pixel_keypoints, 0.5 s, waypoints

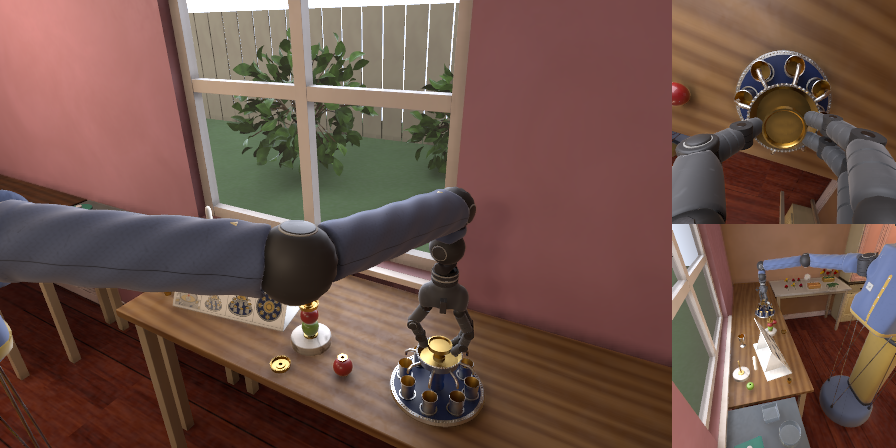R 253 288 1078, 4 90 43, 97 6 -22, 52, tips 0 -39 177, 15 35 178, -15 36 178. Base. Camera 898, -4 -90 -44

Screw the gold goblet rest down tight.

R605615501589685477614666525t500495500i500505500m500505500 B500500500
